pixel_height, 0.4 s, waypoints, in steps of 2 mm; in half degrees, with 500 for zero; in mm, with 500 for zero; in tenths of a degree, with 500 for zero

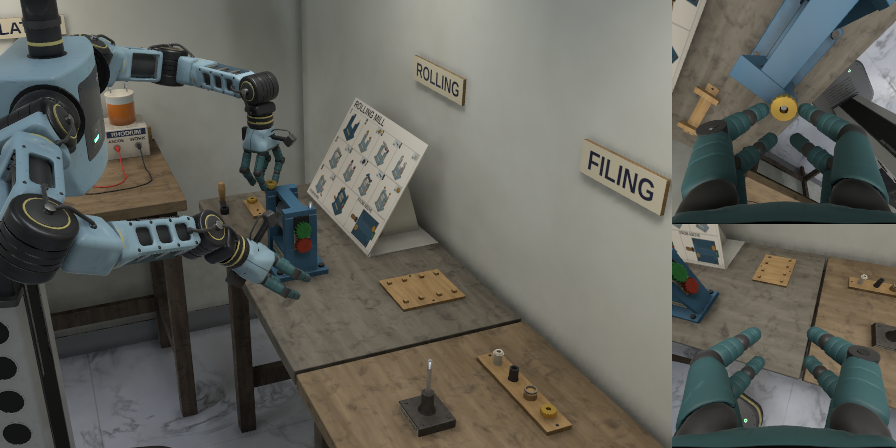R -89 704 1229, 61 64 47, 61 0 -79, 47, tips 19 -31 131, 19 32 131, -19 31 131, -19 -31 131. L -174 695 1675, -1 100 0, -49 0 -87, 29, tips 18 22 131, 19 -23 130, -19 -15 129, -19 15 128. Base. Camera 1681, 0 44 90, 100 0 0

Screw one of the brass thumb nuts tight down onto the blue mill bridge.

R288278489500500500499t500500500i500500500m500500500r500500500 L261180493501450499501t500501500i500501500m500492502r500508502 B500500500
